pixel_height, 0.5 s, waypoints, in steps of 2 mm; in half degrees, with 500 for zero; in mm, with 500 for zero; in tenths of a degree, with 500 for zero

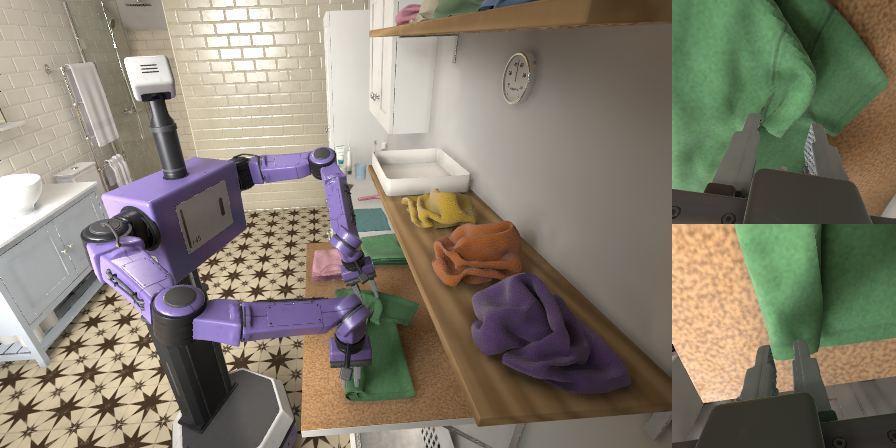R 10 730 561, -1 100 0, 100 1 6, 18. L 75 701 838, 31 95 1, 95 -31 6, 40. Base. Camera 1647, -2 47 88, 100 3 0

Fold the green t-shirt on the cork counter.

R349378458 L377298451499500528500 B500500500
